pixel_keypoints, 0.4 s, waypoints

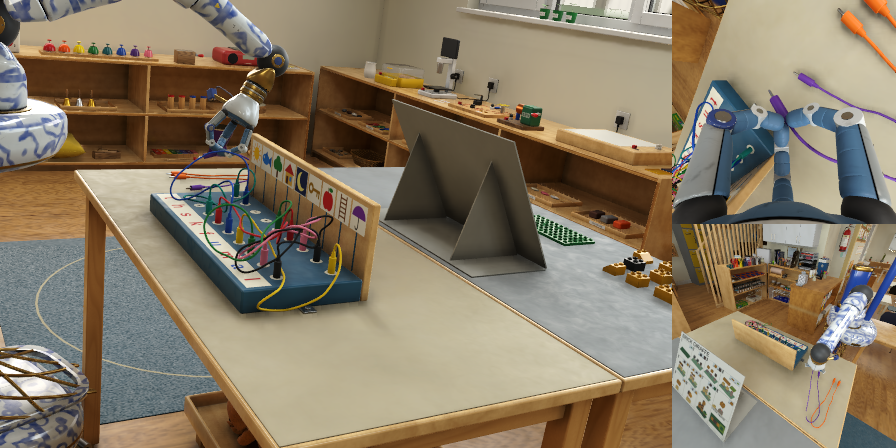R -274 -161 1755, -51 86 -5, 60 40 69, 3, tips 0 -9 130, 11 5 132, -8 1 131. Base. Camera 1244, 12 -95 -30

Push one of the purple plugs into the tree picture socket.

R403268436386346457392348454t500503498i491496494m509498494 B500500500
